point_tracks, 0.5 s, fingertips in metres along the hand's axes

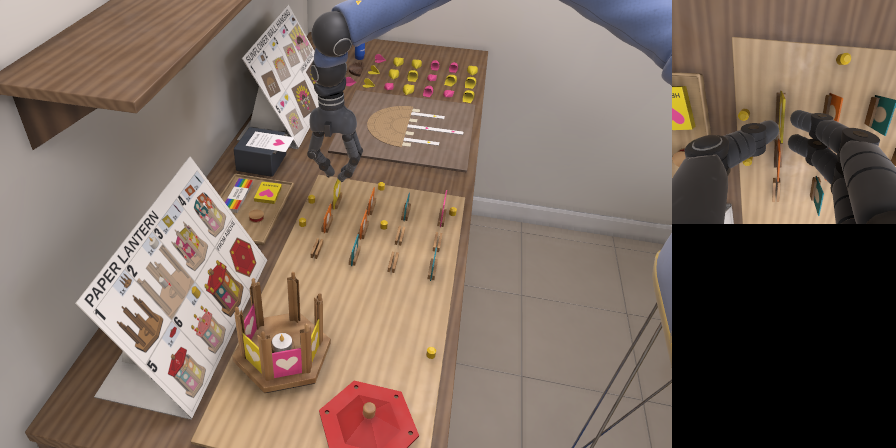R 2 -134 1456, 7 78 62, 97 10 -24, 11, tips 0 -18 176, 15 17 178, -15 16 178. Base. Camera 1742, 1 -77 -64
0: (332.4, 125.9, 1.382)
1: (329.6, 168.4, 1.460)
2: (341.9, 169.5, 1.452)
3 thumb: (0.000, -0.018, 0.176)
4 index: (0.015, 0.017, 0.178)
5 middle: (-0.015, 0.016, 0.178)
base: (0.000, 0.000, 0.000)

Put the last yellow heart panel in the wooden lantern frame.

0: (332.2, 127.5, 1.385)
1: (329.3, 169.7, 1.463)
2: (341.8, 170.8, 1.456)
5 middle: (-0.015, 0.015, 0.178)
base: (0.000, 0.000, -0.001)
